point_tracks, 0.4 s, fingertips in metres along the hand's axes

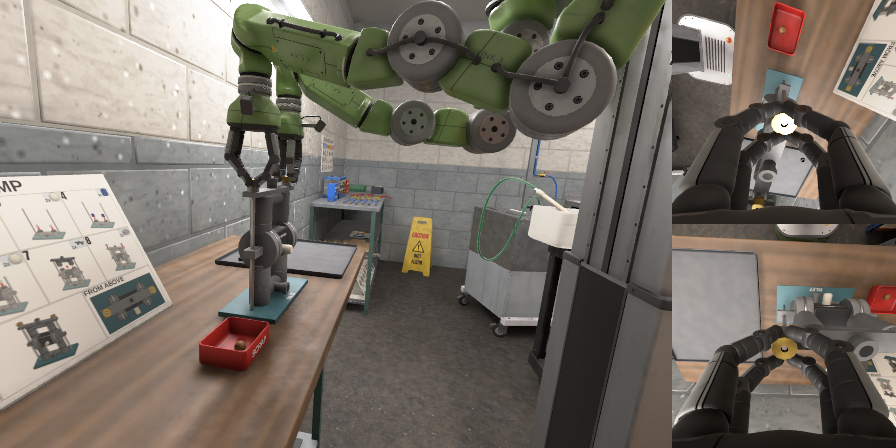R -120 -115 821, -6 98 18, -12 17 -98, 2, tips 19 -9 146, 18 9 145, -18 10 146, -18 -8 145. L -155 -84 636, -6 98 19, -100 -5 -6, 0, tips 20 5 144, 18 -10 146, -18 -4 144, -18 8 146. Base. Camera 318, 6 -98 -18
0: (286.9, 124.5, 0.799)
1: (286.5, 175.6, 0.831)
2: (284.1, 175.9, 0.810)
3 thumb: (0.019, -0.009, 0.146)
4 index: (0.018, 0.009, 0.145)
5 middle: (-0.018, 0.010, 0.146)
6 ring: (-0.018, -0.008, 0.145)
10: (253.7, 112.1, 0.614)
11: (247.3, 178.3, 0.636)
12: (258.0, 178.9, 0.637)
13 thumb: (0.020, 0.005, 0.144)
14 index: (0.018, -0.010, 0.146)
15 middle: (-0.018, -0.004, 0.144)
16 ring: (-0.018, 0.008, 0.146)
base: (0.000, 0.000, 0.000)

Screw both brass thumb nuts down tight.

0: (286.8, 124.5, 0.799)
1: (286.3, 175.6, 0.831)
2: (284.2, 175.9, 0.811)
3 thumb: (0.019, -0.004, 0.144)
4 index: (0.018, 0.003, 0.142)
5 middle: (-0.018, 0.001, 0.142)
6 ring: (-0.018, -0.002, 0.142)
10: (253.6, 112.0, 0.615)
11: (247.3, 178.1, 0.636)
12: (258.1, 178.7, 0.637)
13 thumb: (0.018, 0.008, 0.145)
14 index: (0.018, -0.006, 0.145)
15 middle: (-0.018, -0.006, 0.145)
16 ring: (-0.018, 0.006, 0.145)
